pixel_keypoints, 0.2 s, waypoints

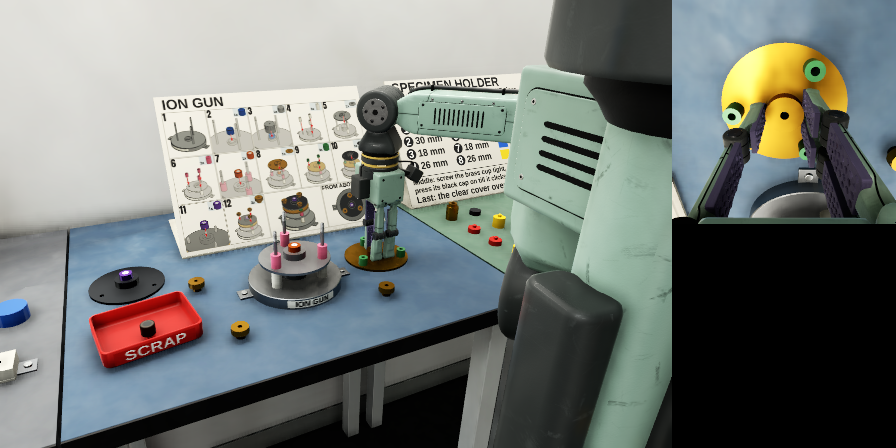R 73 37 892, -1 92 40, 44 36 -82, 32. Base. Camera 418, 1 -92 -40

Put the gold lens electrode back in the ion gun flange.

R542428495534515491545529500 B500500500
